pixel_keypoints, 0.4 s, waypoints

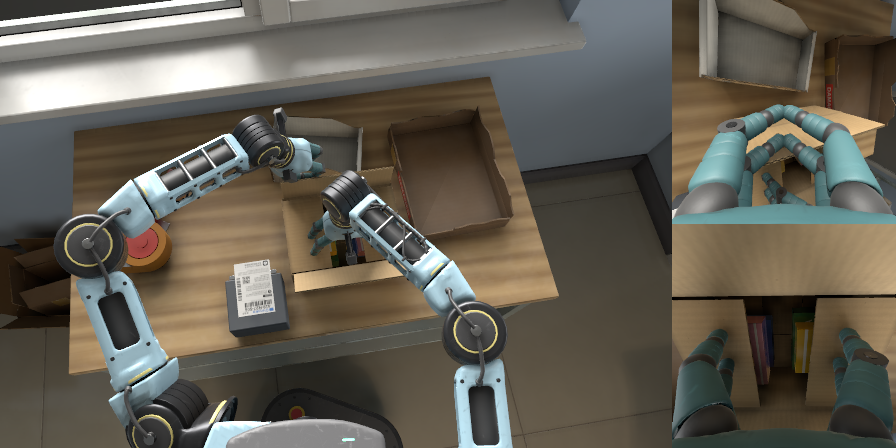R 17 30 1106, 0 36 93, -99 14 -6, 112, tips 19 -66 130, 19 66 131, -19 66 131, -19 -67 131. L -55 -118 1087, 34 9 94, 93 -19 -32, 0, tips 19 6 129, 19 -5 130, -19 -5 130, -19 6 130. Base. Camera 1156, 0 -36 -93

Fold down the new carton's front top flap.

R508489501538513501476527501t500500500i500501500m500500499r500501500 L443446509473458508464461508t500499499i500504497m500502498r500497498 B500500500
